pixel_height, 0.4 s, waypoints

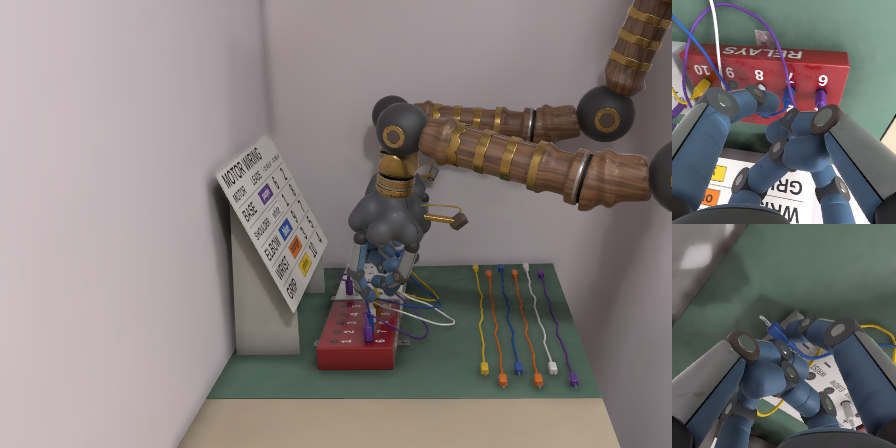R 98 533 1813, 0 100 0, -12 0 -99, 0, tips 0 17 150, 14 1 179, 0 -24 111, -13 0 178. L 44 482 1414, -16 97 21, 59 26 -76, 0, tips 0 -10 161, 20 0 179, 0 25 113, -20 0 179. Base. Camera 600, -2 25 97, 100 6 0

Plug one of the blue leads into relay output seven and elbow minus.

R397251060t500504496i495500497m500498502r505500497 L379288118500500500501t500498497i501500500m500501500r500500500 B500500500
